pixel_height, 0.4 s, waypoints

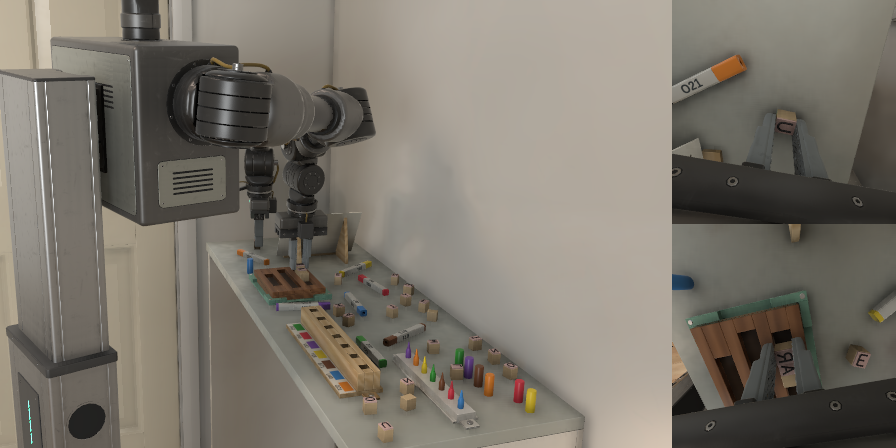R -69 551 1707, -4 100 9, 94 0 34, 19. L -187 574 1964, -1 100 0, -13 0 99, 19. Base. Camera 597, 1 26 97, 100 -3 0

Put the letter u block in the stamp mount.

R298264041500500500489 L258239022500500500488 B500500500
